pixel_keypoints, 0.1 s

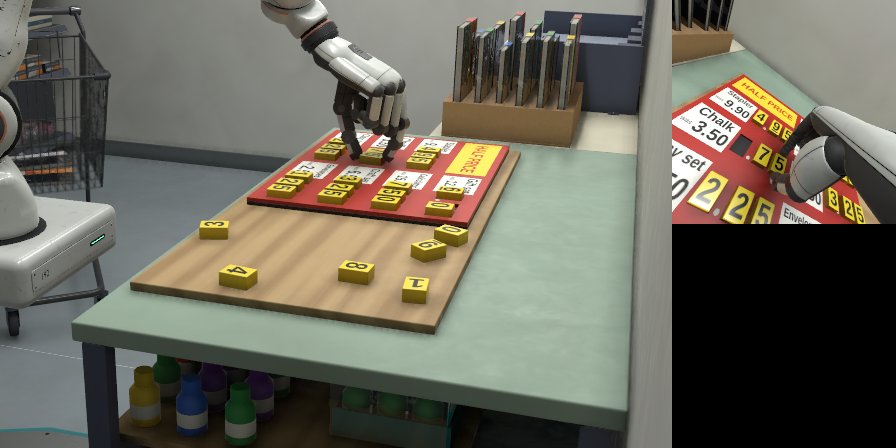R 61 -125 1634, 2 95 32, 95 8 -29, 19, tips 21 39 177, 21 94 178, 9 63 91, -14 59 82, -31 59 74. Base. Camera 1319, 2 -95 -33

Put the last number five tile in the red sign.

R535281501523386501547388500t500498500i500501500m500499500r500500500l501499501 B500500500
